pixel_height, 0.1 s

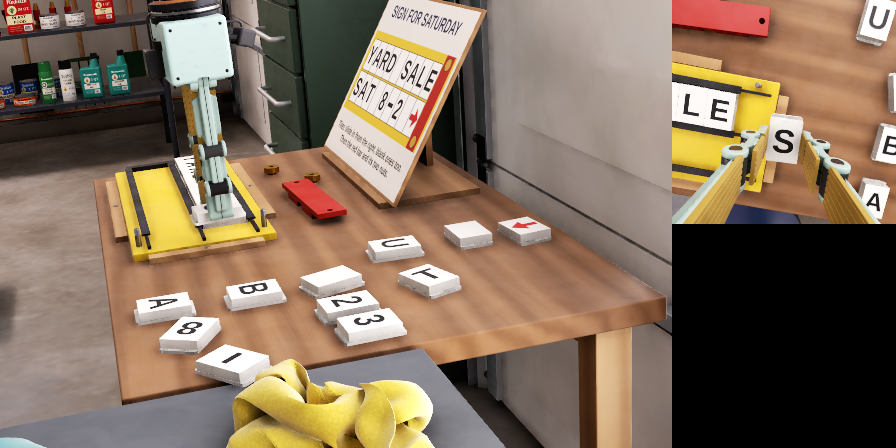R -195 373 1335, 3 100 0, 30 -1 -95, 43. Camera 456, -3 30 95, 100 9 0

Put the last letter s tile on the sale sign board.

R183203077499504503490
